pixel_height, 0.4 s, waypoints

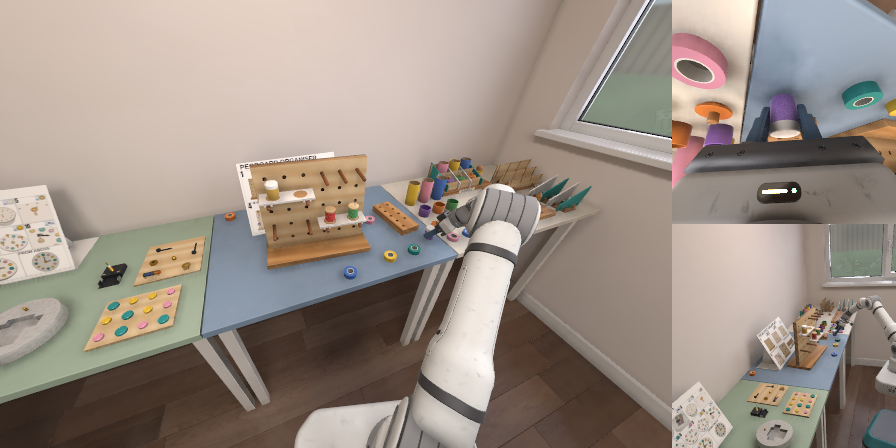R 387 584 718, -41 82 40, -70 -1 -71, 38. Base. Head -5 37. Camera 614, 0 60 80, 100 0 0

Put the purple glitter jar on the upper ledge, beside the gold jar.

R428222087500500501491 B500500500
